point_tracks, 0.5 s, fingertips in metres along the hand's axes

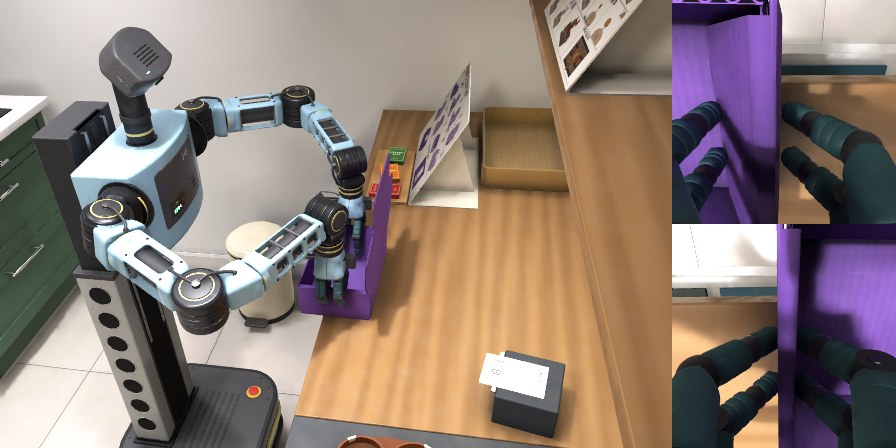R -4 163 1372, 7 82 57, 19 -58 79, 3, tips 19 -8 130, 19 11 130, -19 10 131, -19 -8 131. L 44 35 1581, 6 82 57, 19 -57 80, 38, tips 19 6 131, 19 -48 131, -19 -49 131, -19 6 131. Base. Camera 1838, -6 -82 -58
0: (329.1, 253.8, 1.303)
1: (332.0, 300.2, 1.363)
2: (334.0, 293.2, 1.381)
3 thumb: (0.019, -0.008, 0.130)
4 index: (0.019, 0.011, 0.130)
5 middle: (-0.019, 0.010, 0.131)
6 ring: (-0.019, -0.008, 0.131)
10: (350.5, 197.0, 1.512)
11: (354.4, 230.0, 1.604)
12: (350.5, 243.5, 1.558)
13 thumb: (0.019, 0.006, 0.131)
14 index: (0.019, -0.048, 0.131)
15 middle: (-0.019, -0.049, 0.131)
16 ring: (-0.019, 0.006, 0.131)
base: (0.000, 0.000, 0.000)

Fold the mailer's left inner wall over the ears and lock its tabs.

0: (329.2, 255.8, 1.305)
1: (332.1, 301.6, 1.366)
2: (333.9, 295.5, 1.382)
3 thumb: (0.019, 0.010, 0.121)
4 index: (0.019, -0.022, 0.108)
5 middle: (-0.019, -0.023, 0.109)
6 ring: (-0.019, 0.026, 0.106)
10: (350.8, 196.6, 1.515)
11: (353.7, 232.9, 1.595)
12: (351.7, 239.6, 1.572)
13 thumb: (0.019, -0.001, 0.128)
14 index: (0.019, -0.030, 0.130)
15 middle: (-0.019, -0.031, 0.130)
16 ring: (-0.019, -0.005, 0.126)
